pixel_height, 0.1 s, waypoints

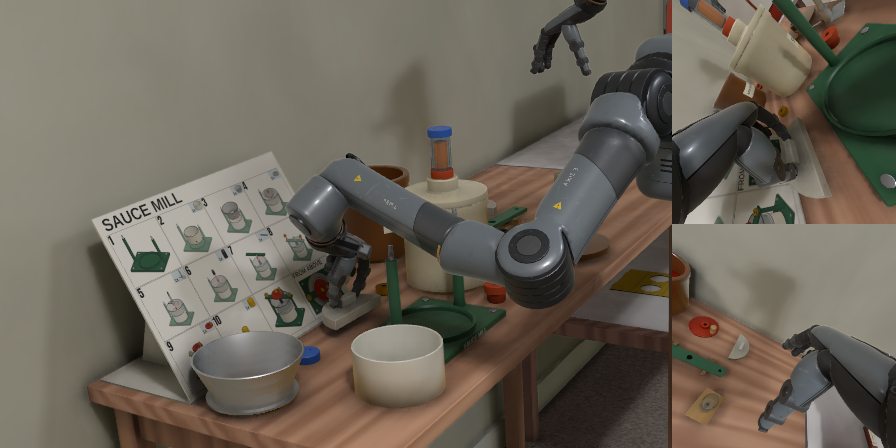R 433 352 2113, 0 100 0, -68 0 74, 96, tips 17 -13 122, 29 106 124, 6 107 125, -18 107 121. L -40 604 1587, -20 96 20, -50 7 -86, 20, tips 15 -20 123, 26 -69 125, 6 -44 69, -13 -40 61. Camera 660, -3 29 96, 100 9 0

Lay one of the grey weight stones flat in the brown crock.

R561067309 L341246130500501500485t504477494i498521493m500500497r500499497
